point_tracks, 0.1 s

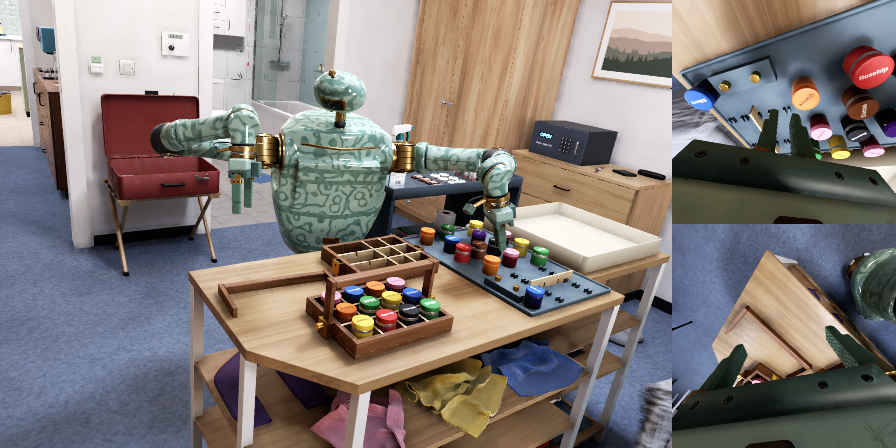R -239 -47 1306, -4 99 16, 5 -16 99, 110. L 462 57 1432, 20 91 36, -4 -36 93, 17. Base. Camera 617, 10 -93 -35
0: (242.0, 157.5, 1.287)
1: (235.3, 208.0, 1.242)
2: (247.3, 201.8, 1.371)
10: (496.1, 204.0, 1.388)
11: (497.4, 240.8, 1.449)
12: (501.9, 246.2, 1.414)
base: (0.000, 0.000, 0.000)

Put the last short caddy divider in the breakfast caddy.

0: (241.9, 157.6, 1.287)
1: (235.2, 208.1, 1.242)
2: (247.2, 201.8, 1.370)
10: (517.7, 209.7, 1.381)
11: (518.4, 244.7, 1.448)
12: (526.0, 250.1, 1.415)
